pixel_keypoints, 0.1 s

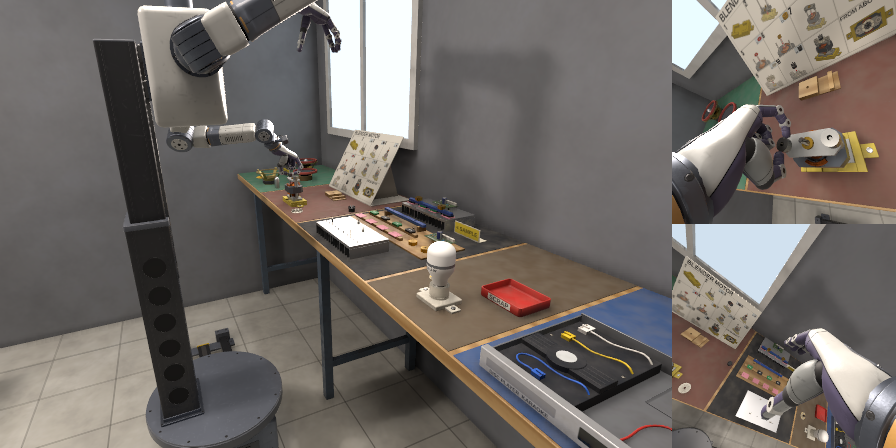R -59 -552 1239, 3 95 32, 91 -15 38, 96, tips 15 -12 123, 21 106 124, 4 106 125, -13 107 122, -28 104 102. L -194 -202 1664, 1 94 35, -69 26 -68, 4, tips 5 -33 106, 29 -60 107, 7 -44 69, -10 -41 63, -21 -40 56. Camera 1237, -3 -95 -31

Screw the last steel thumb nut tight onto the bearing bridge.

R479173500 L452385500450428498457427503t503503500i498495500m500500500r500500500l500500500
